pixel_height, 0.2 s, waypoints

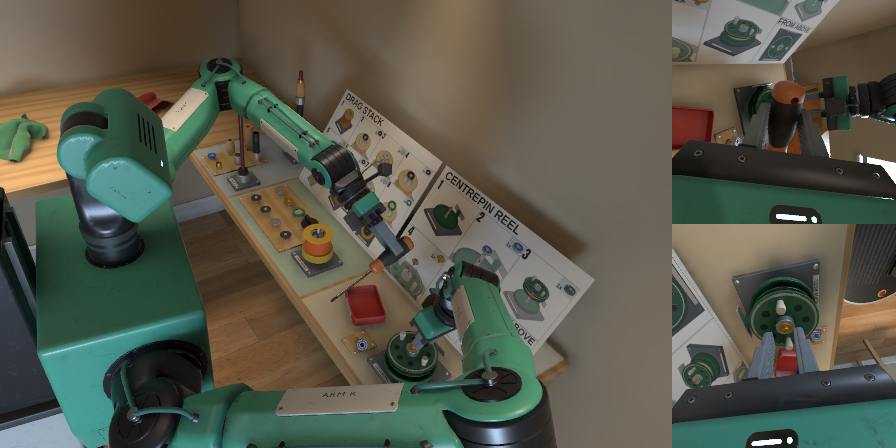R 224 832 680, -18 96 23, -85 -3 -52, 23. L 165 734 830, 63 57 -52, 7 -71 -70, 33. Base. Camera 949, 4 63 77, 100 -6 0

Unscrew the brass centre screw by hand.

R418334117481518487500 L385247191490475533467 B500500500
